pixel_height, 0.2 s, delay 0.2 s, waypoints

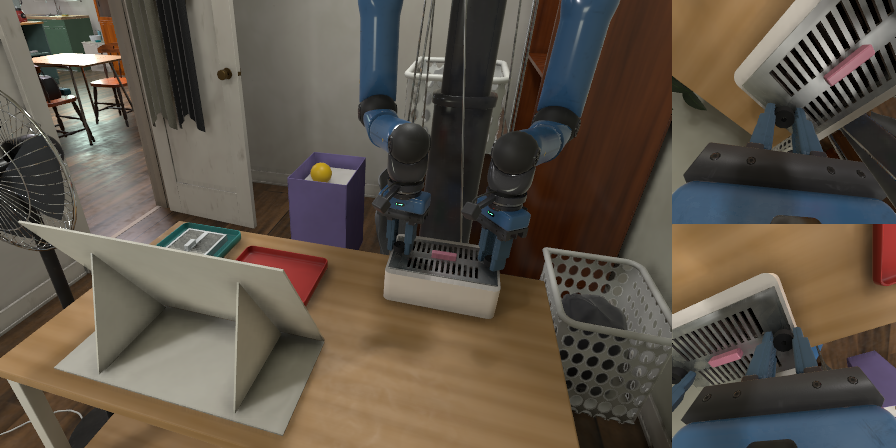R 136 473 748, 0 100 0, -89 0 46, 26. L 312 473 693, 0 100 0, -34 0 94, 27. Base. Camera 562, 0 49 87, 100 0 0

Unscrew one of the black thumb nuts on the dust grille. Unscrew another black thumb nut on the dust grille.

R399244090499462501507 L491258089500462501507 B500500500
